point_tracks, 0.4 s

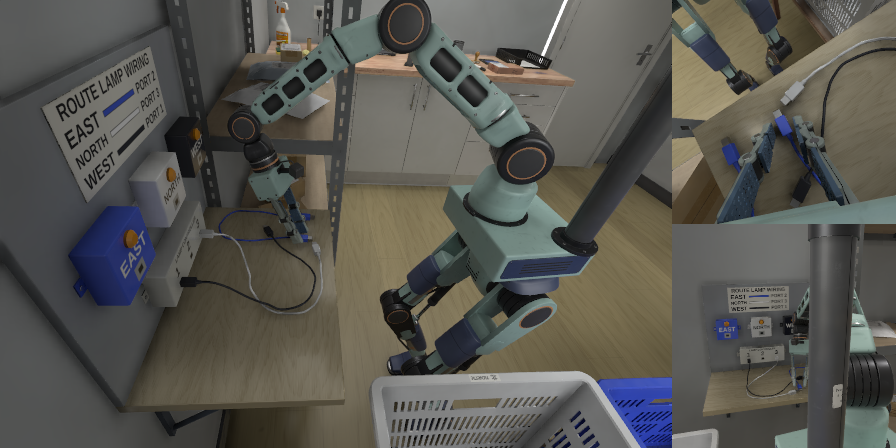R -94 17 832, 32 80 51, -25 59 -77, 30. Base. Camera 1426, 7 -78 -62
0: (277.4, 188.8, 0.771)
1: (300.5, 223.7, 0.851)
2: (293.7, 235.9, 0.813)
base: (0.000, 0.000, 0.000)

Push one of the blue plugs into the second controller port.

0: (278.0, 190.5, 0.774)
1: (300.9, 225.2, 0.854)
2: (294.2, 237.4, 0.815)
